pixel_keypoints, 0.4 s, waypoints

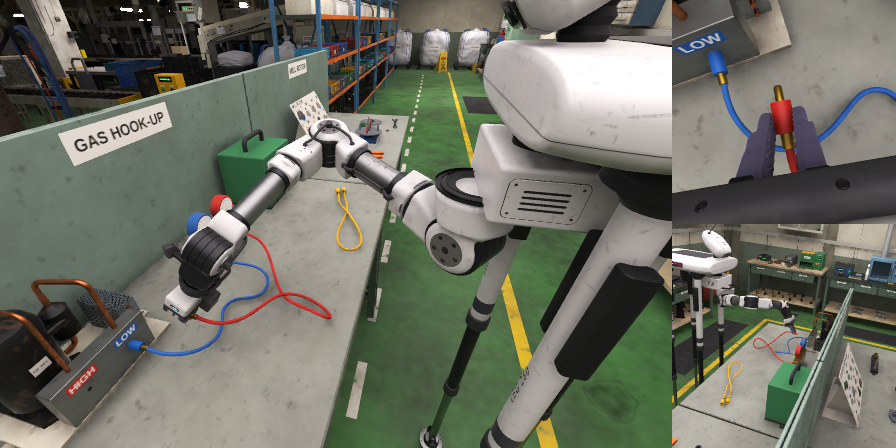R -318 190 661, -45 64 62, 35 -52 78, 18. Base. Camera 637, -2 -84 -55

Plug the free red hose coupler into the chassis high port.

R303691322293739345302723329
